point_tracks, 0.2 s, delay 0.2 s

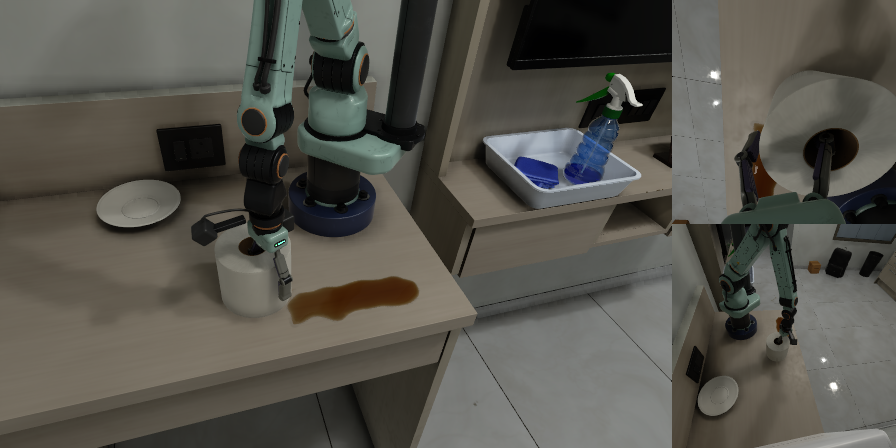R -97 80 663, -5 77 63, -67 -50 55, 58. Camera 546, 6 -77 -63
0: (265.7, 213.5, 0.587)
1: (285.3, 292.6, 0.641)
2: (254.2, 262.7, 0.684)

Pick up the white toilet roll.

0: (265.8, 214.5, 0.588)
1: (285.3, 293.4, 0.642)
2: (254.3, 263.6, 0.685)
